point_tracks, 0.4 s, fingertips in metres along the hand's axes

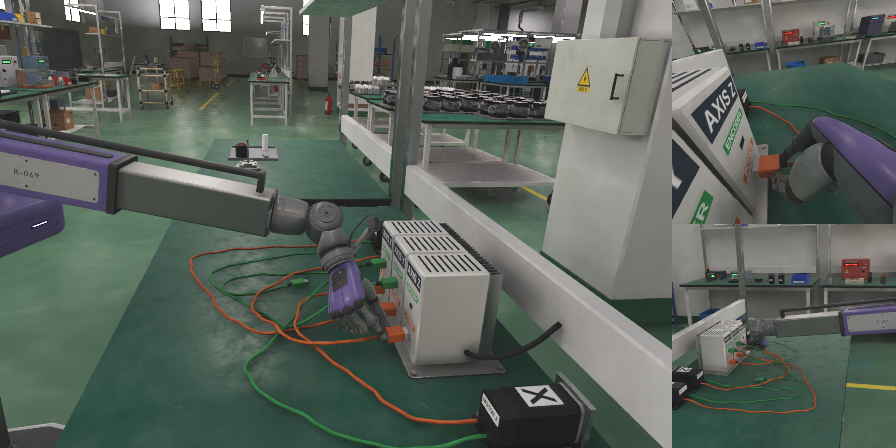R 84 186 866, 62 77 13, -26 37 -89, 0, tips 14 34 122, 15 64 123, 7 34 77, -8 29 69, -17 31 62. Base. Camera 499, 4 -95 -32
0: (340.4, 277.4, 0.850)
1: (384.0, 325.9, 0.875)
2: (382.0, 332.3, 0.857)
3 thumb: (0.014, 0.034, 0.122)
4 index: (0.015, 0.064, 0.123)
5 middle: (0.007, 0.034, 0.077)
6 ring: (-0.008, 0.029, 0.069)
7 little: (-0.017, 0.031, 0.062)
base: (0.000, 0.000, 0.000)

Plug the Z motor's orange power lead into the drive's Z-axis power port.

0: (346.6, 273.9, 0.852)
1: (388.2, 324.0, 0.877)
2: (386.2, 330.2, 0.859)
3 thumb: (0.016, 0.044, 0.119)
4 index: (0.017, 0.055, 0.121)
5 middle: (0.007, 0.033, 0.075)
6 ring: (-0.008, 0.029, 0.066)
7 little: (-0.016, 0.031, 0.060)
